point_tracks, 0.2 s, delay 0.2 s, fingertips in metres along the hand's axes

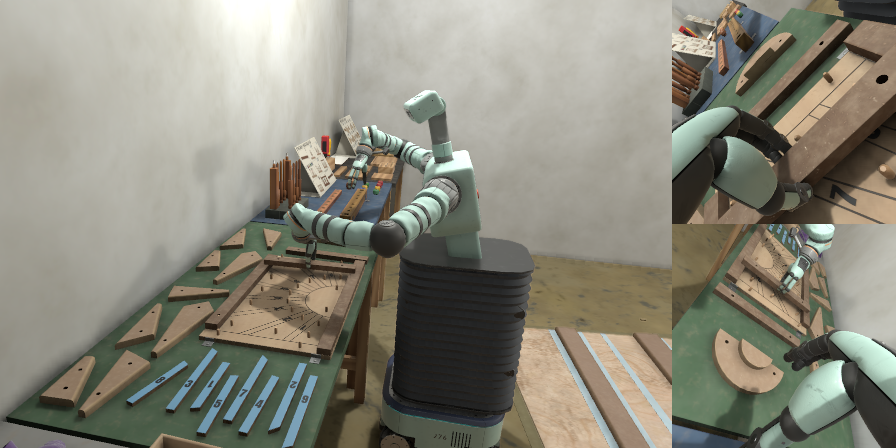R 89 -157 1848, -3 95 32, -54 25 -81, 81, tips 13 -10 103, 18 89 104, 3 90 105. L -83 122 1489, -4 95 32, -16 31 -94, 28, tips 13 -20 104, 18 -60 105, 4 -61 105. Base. Camera 638, 4 -95 -32
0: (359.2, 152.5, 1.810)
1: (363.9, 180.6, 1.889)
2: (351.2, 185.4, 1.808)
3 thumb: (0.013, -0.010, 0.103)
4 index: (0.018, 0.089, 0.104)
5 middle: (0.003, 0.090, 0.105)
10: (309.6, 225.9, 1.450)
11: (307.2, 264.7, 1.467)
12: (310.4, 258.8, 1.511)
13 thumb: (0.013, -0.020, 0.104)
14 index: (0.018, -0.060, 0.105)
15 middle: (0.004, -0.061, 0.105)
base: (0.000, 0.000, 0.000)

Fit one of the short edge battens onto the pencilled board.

0: (359.3, 152.5, 1.809)
1: (364.0, 180.6, 1.888)
2: (351.3, 185.3, 1.807)
10: (310.3, 218.1, 1.495)
11: (308.5, 255.0, 1.518)
12: (310.9, 251.3, 1.549)
13 thumb: (0.014, -0.038, 0.099)
14 index: (0.017, -0.047, 0.102)
15 middle: (0.004, -0.053, 0.103)
